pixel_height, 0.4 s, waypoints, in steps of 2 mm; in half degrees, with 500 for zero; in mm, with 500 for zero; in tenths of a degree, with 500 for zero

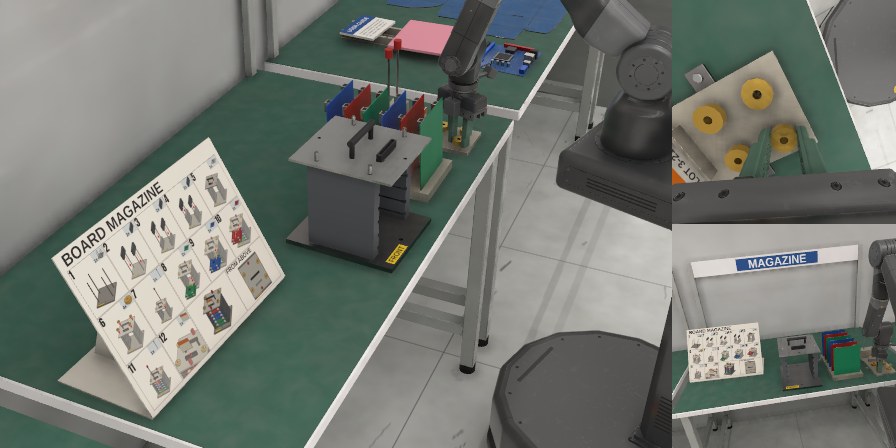R 285 1082 1978, 0 100 -1, 69 0 -72, 27. Base. Camera 1906, 0 55 83, 100 0 0

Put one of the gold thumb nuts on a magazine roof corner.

R459088486500450500495
